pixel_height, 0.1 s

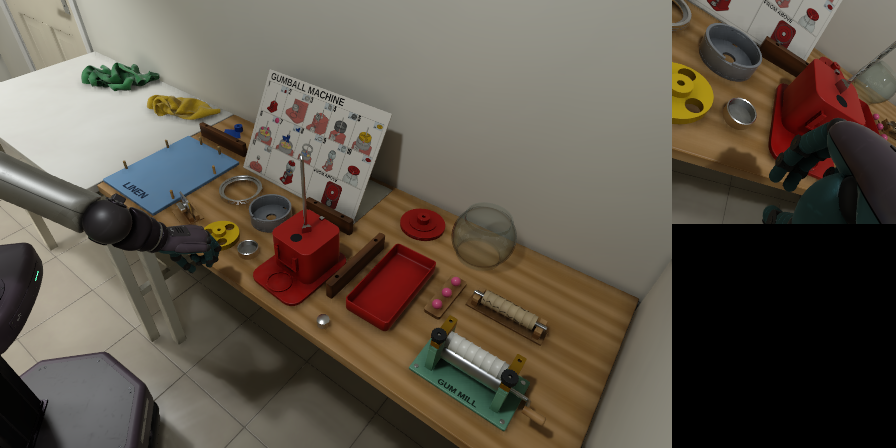R -292 723 676, 7 100 5, 82 -8 57, 20, tips 15 30 124, 24 64 125, 6 65 125, -10 40 66, -22 39 60. Base. Camera 823, 0 67 74, 100 0 0

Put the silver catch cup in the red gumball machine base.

R202261095500497499501t500500500i500500500m500500500r500500500l501500499 B500500500
